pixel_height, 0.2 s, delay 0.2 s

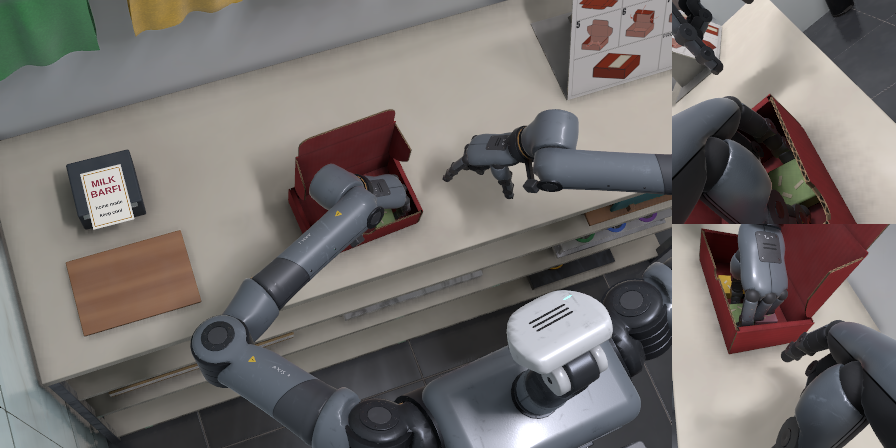R 375 1667 702, 6 98 -17, -90 13 41, 71, tips 17 -12 122, 29 106 123, 6 44 75, -13 40 67. L 207 1757 668, 3 100 1, -92 3 -39, 23, tips 16 -16 123, 25 -69 125, 6 -44 65, -13 -42 59. Base. Camera 1779, 6 94 34, 100 -6 0

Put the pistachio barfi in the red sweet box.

R478181112500500500501t500500500i500499500m500500499r500500500 L383214019500500500485t501494500i500506499m500500500r500500500
